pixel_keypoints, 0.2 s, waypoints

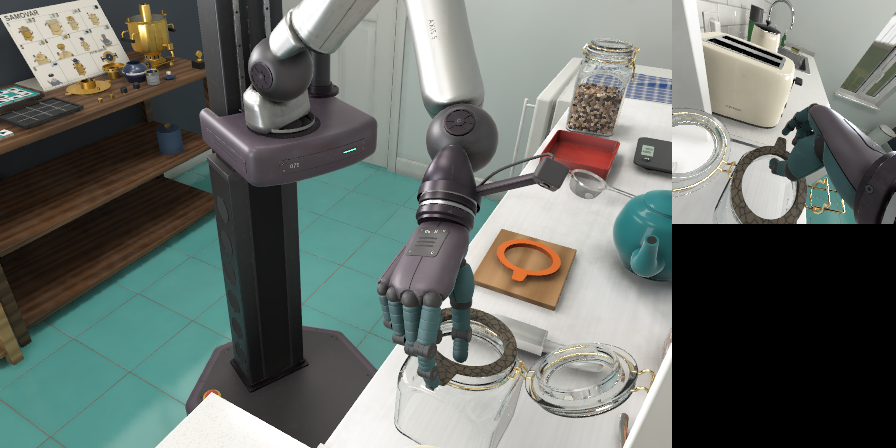R 108 136 537, 15 97 19, -62 24 -75, 27, tips 15 18 124, 15 76 125, 6 43 74, -10 40 66, -21 39 60. Base. Camera 543, 0 -84 -54

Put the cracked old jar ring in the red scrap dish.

R595530500618692497598719503t500502500i500498500m500500500r500500499l501499500 B500500500
